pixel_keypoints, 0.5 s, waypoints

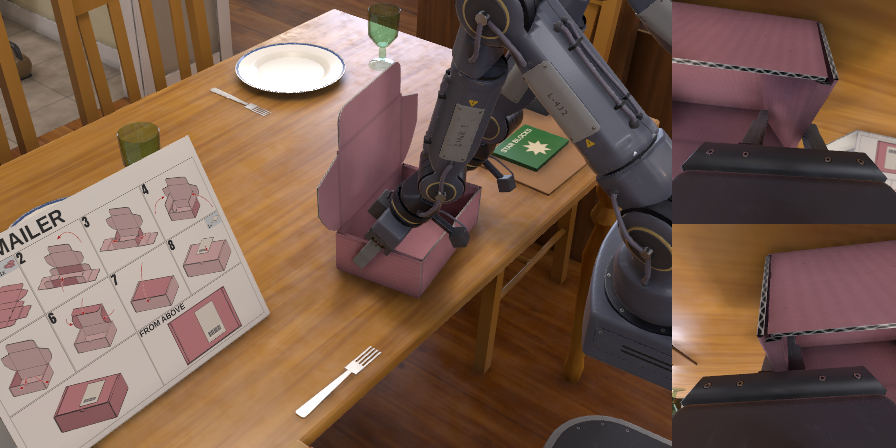R 161 -50 1615, -44 54 71, -50 51 -70, 9. L 54 42 1450, -44 52 73, -49 55 -68, 45. Base. Camera 941, 0 -80 -59

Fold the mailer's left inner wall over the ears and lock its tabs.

R625402501591455499586463503 L567496501525558509531548489 B500500500
